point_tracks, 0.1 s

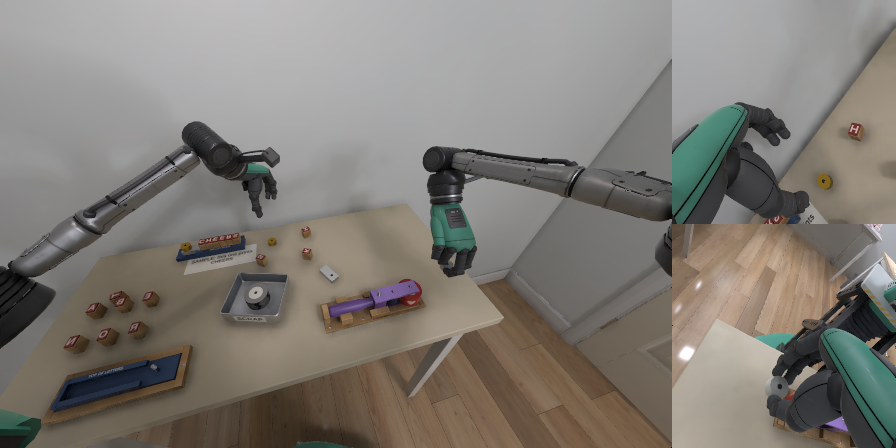R 246 86 495, 3 75 66, 11 65 -75, 19, tips 16 29 124, 24 64 125, 7 63 125, -10 40 59, -21 40 53. L -185 -54 585, 2 75 66, -15 65 -75, 63, tips 15 -8 125, 24 -85 125, 6 -86 126, -10 -40 66, -21 -39 59. Base. Camera 489, -2 -76 -65
0: (465.4, 220.7, 0.416)
1: (442.3, 255.3, 0.510)
2: (450.7, 269.0, 0.481)
3: (0.016, 0.029, 0.124)
4: (0.024, 0.064, 0.125)
5: (0.007, 0.063, 0.125)
6: (-0.010, 0.040, 0.059)
7: (-0.021, 0.040, 0.053)
10: (252.3, 158.8, 0.506)
11: (257.8, 211.9, 0.554)
12: (269.9, 193.4, 0.616)
13: (0.015, -0.008, 0.125)
14: (0.024, -0.085, 0.125)
15: (0.006, -0.086, 0.126)
16: (-0.010, -0.040, 0.066)
17: (-0.021, -0.039, 0.059)
base: (0.000, 0.000, 0.000)

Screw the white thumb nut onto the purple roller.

0: (446.1, 220.2, 0.399)
1: (426.6, 259.0, 0.486)
2: (432.6, 267.6, 0.468)
3: (0.016, 0.040, 0.121)
4: (0.023, 0.057, 0.123)
5: (0.006, 0.056, 0.122)
6: (-0.010, 0.040, 0.058)
7: (-0.021, 0.041, 0.052)
10: (252.1, 158.9, 0.506)
11: (257.6, 212.0, 0.554)
12: (269.8, 193.4, 0.616)
13: (0.015, -0.007, 0.125)
15: (0.006, -0.085, 0.126)
